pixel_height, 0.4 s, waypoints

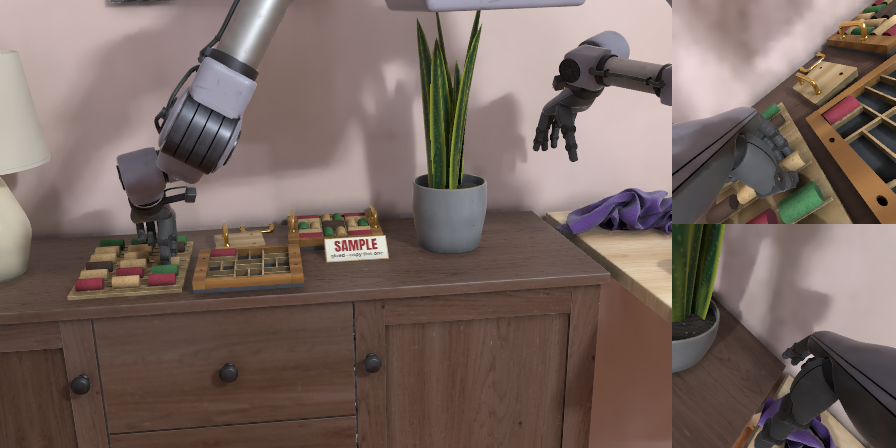R 434 313 1485, -1 100 0, -28 0 96, 96, tips 15 -12 123, 26 105 124, 5 106 125, -16 106 122, -40 102 103. L -338 472 1353, 0 100 0, 10 0 -100, 20, tips 15 -28 125, 22 -62 126, 5 -63 125, -11 -40 66, -27 -38 59. Base. Camera 499, -1 29 96, 100 3 0

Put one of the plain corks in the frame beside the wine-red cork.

R556149185500500500500 L167258026500500500483t501488497i499507498m500503499r500500497l500500498 B500500500
